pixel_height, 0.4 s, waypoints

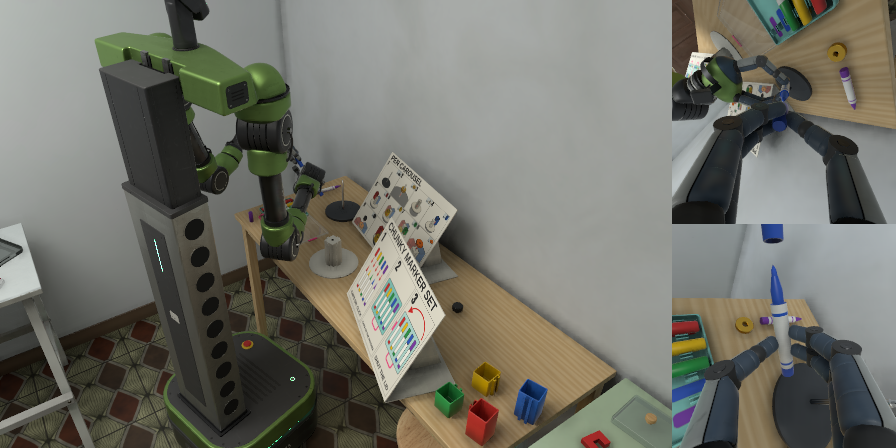R -115 1074 1853, 23 47 85, 81 -58 10, 10, tips 0 -14 145, 12 13 146, -12 13 146. L -181 998 1930, 55 61 -56, 26 52 82, 2, tips 0 10 145, 12 -6 146, -12 -13 147. Base. Camera 1169, -2 56 83, 100 3 0

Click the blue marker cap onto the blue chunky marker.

R308177119500504505490t500526486i500477489m500478490 L296158171500500500498t500488495i500505498m500516493 B500500500
